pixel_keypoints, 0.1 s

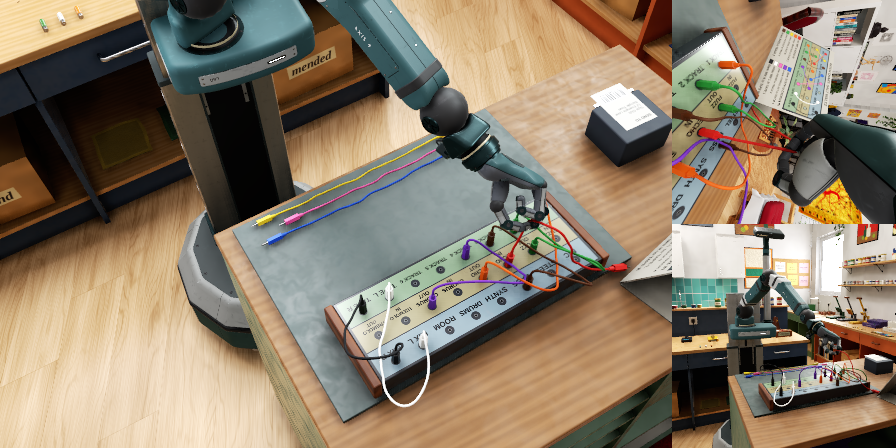R 302 16 1132, 10 99 11, 99 -10 -1, 0, tips 17 42 107, 19 50 108, 6 45 62. Base. Camera 1147, -7 -58 -81

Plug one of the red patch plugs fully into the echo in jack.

R682386480680499480694497480t505524482i506479482m500499500 B500500500
